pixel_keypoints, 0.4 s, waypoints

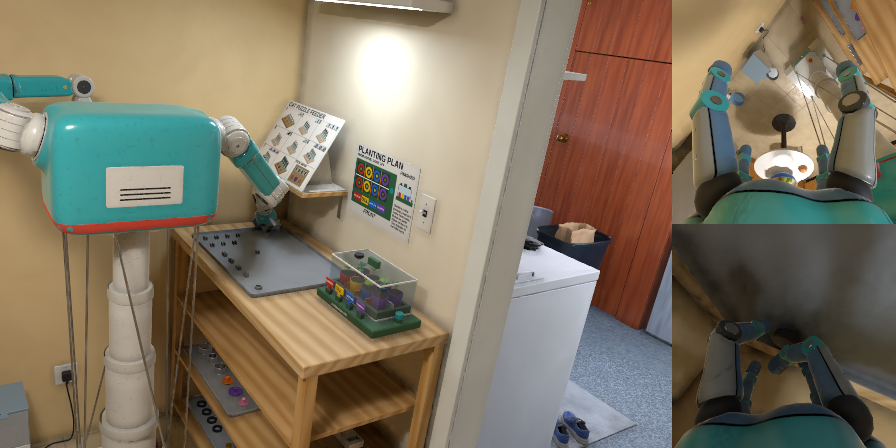R -283 17 2482, -3 57 82, -99 -15 7, 44, tips 0 -28 123, -11 0 96, 0 29 123, -51 0 123. L -811 -225 1928, -12 94 32, 84 -8 54, 126, tips 0 73 123, 73 0 123, 0 -73 123, -73 0 123. Base. Camera 872, 12 -94 -32

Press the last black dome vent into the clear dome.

R429479500437506500425503500t500508500i493500488m500496501r501500500 L246337500 B500500500
